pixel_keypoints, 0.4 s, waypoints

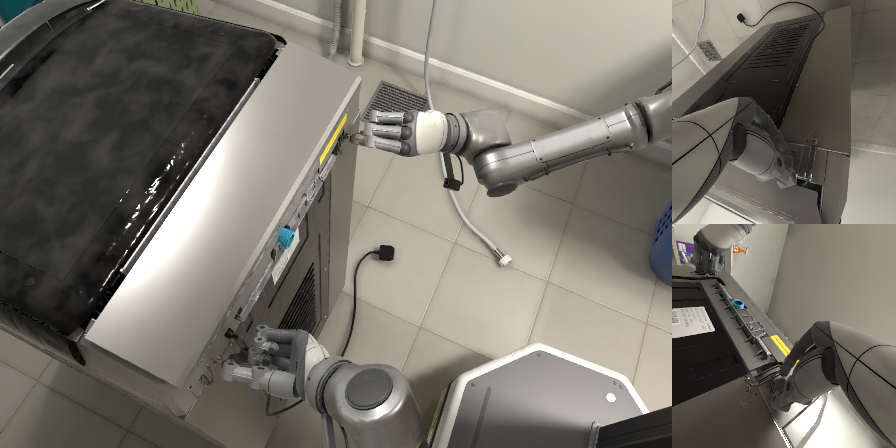R 27 -136 882, -98 -10 18, -19 14 -97, 0, tips 18 39 123, 20 60 123, 7 47 77, -11 44 68. L -137 175 724, -98 -9 17, -18 15 -97, 0, tips 18 -38 123, 19 -63 124, 7 -47 77, -11 -44 69. Base. Camera 718, 2 -45 -89

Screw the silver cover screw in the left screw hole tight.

R590383468519363494513378500t499496500i499506500m500500503r500499502 L477737461389713501398688493t499503499i500496500m500500501r500500502 B500500500
